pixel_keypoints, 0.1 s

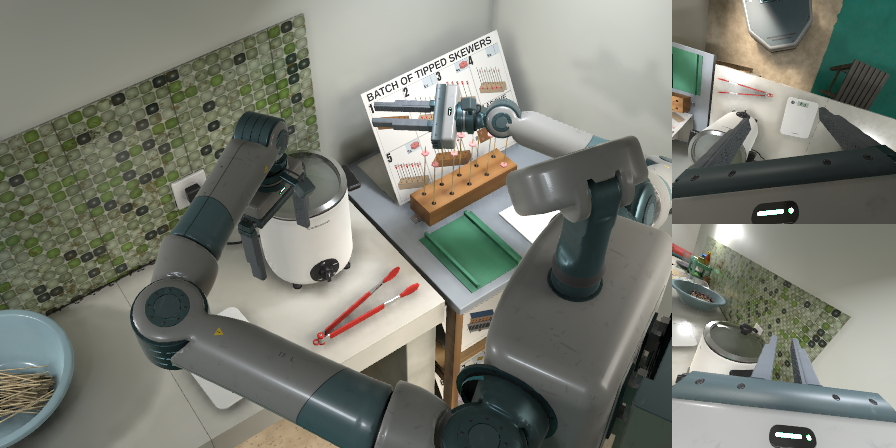R 92 -233 1760, -97 -6 23, 13 -94 31, 26. L -97 39 1480, 8 68 73, -53 65 -54, 128. Base. Camera 1518, -8 -67 -74

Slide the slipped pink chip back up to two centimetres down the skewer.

R618366514561356511568331514 L436461500421573500468491500 B500500500
